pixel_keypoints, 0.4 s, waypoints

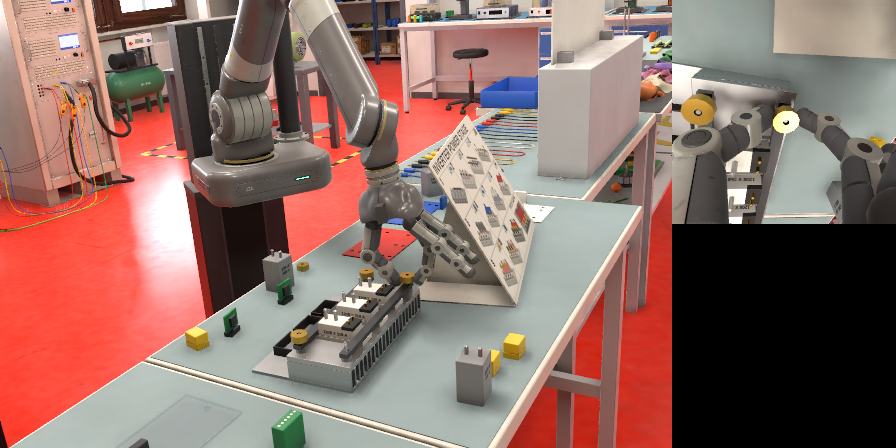R 125 90 1292, 23 93 28, 92 -12 -36, 21, tips 0 -22 175, 30 117 163, 0 22 178, -30 118 163. Base. Camera 606, -8 -94 -34

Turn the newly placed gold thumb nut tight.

R554480499561574498575572503t500506498i500487509m500489496r500488508 B500500500
